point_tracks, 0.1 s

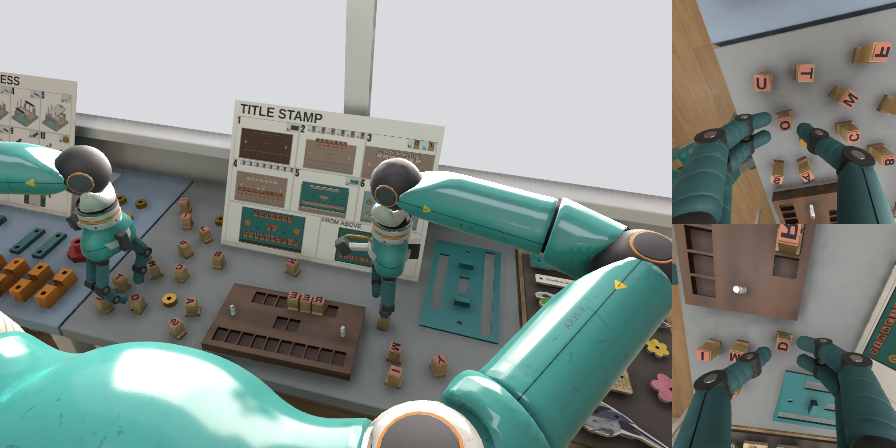R 81 128 777, -1 78 62, 2 -62 78, 27, tips 0 -23 146, 12 22 147, -12 22 147. L -365 107 801, -2 78 63, 48 -54 69, 28, tips 0 23 145, 12 -22 146, -12 -22 147. Base. Camera 1451, 1 -78 -63
0: (388.5, 245.5, 0.702)
1: (383.6, 309.5, 0.758)
2: (382.0, 288.5, 0.795)
3: (0.000, -0.023, 0.146)
4: (0.012, 0.022, 0.147)
5: (-0.012, 0.022, 0.147)
10: (106.1, 231.2, 0.726)
11: (136.9, 275.5, 0.818)
12: (115.3, 292.8, 0.785)
13: (0.000, 0.023, 0.145)
14: (0.012, -0.022, 0.146)
15: (-0.012, -0.022, 0.147)
base: (0.000, 0.000, 0.000)

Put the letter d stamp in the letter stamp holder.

0: (387.7, 247.7, 0.704)
1: (383.0, 311.3, 0.761)
2: (381.2, 290.3, 0.798)
4: (0.012, 0.021, 0.147)
10: (106.4, 231.1, 0.726)
11: (137.2, 275.4, 0.818)
12: (115.4, 292.8, 0.785)
15: (-0.012, -0.022, 0.146)
